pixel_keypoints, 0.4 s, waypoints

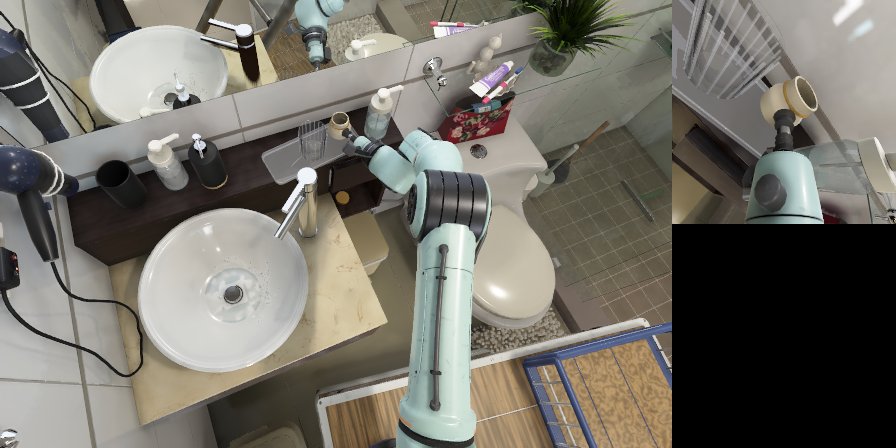R 24 -235 1027, -61 -60 52, 27 -77 -57, 0. Camera 1070, 5 -40 -92

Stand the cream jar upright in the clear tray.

R539404517507374514509363515
